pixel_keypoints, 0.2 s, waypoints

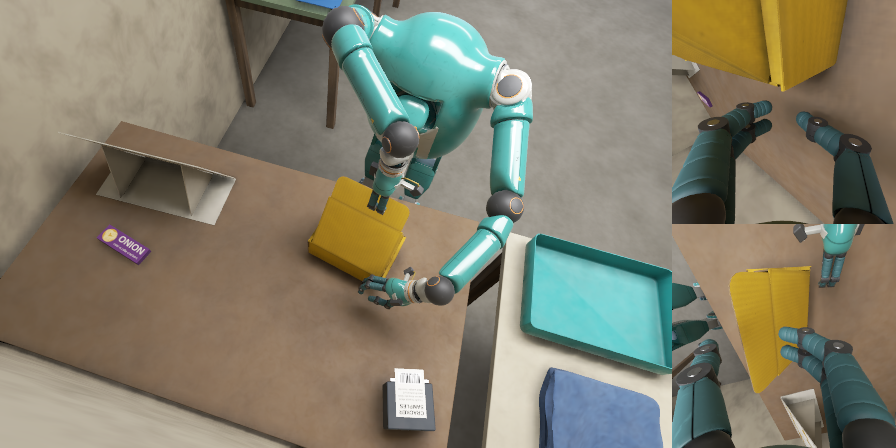R 111 -49 978, -8 51 86, -47 74 -48, 69, tips 0 -83 142, 12 3 143, -12 3 143. L 94 201 1128, -69 15 71, 56 73 39, 26, tips 0 22 145, 12 -21 147, -12 -21 146. Base. Camera 1146, 5 -47 -88

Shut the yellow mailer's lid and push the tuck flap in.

R561439496558464494544499499t500500500i500500500m500500500 L564600499536611501526592498t500500500i500501500m500501500
